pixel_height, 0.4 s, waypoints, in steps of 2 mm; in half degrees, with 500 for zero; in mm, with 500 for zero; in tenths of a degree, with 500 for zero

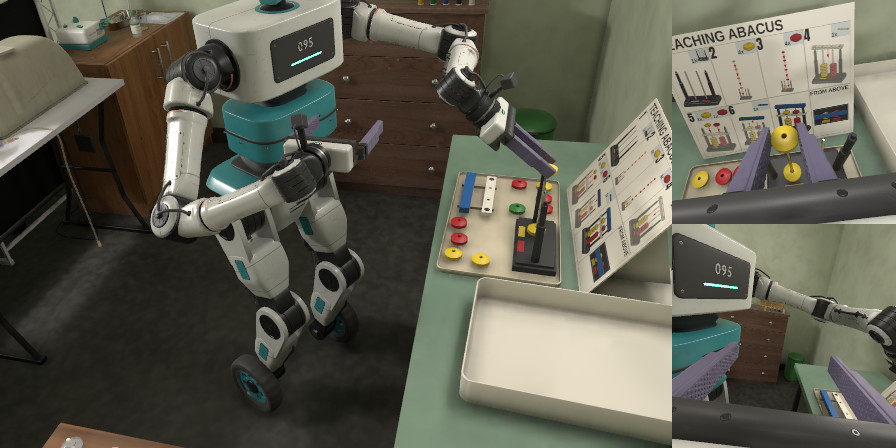R -10 535 1094, 35 7 93, 94 -3 -35, 128. L 409 640 1067, 75 63 -22, -29 0 -96, 36. Base. Camera 1645, -3 58 81, 100 6 0

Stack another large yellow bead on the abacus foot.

L540200458500500500490 B500500500
